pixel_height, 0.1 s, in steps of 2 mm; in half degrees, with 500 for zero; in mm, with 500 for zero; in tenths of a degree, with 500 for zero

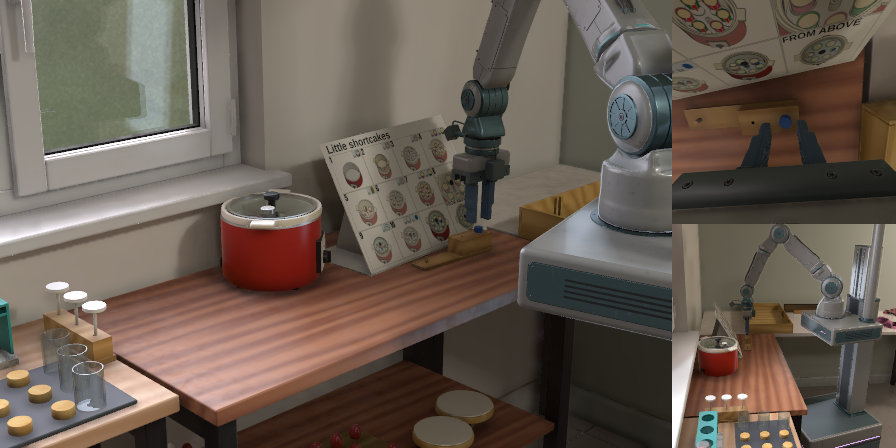R 268 591 1891, -1 100 -1, 77 2 63, 30. Base. Camera 1343, 0 31 95, 100 1 0

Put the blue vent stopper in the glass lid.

R477217373500500500500 B500500500
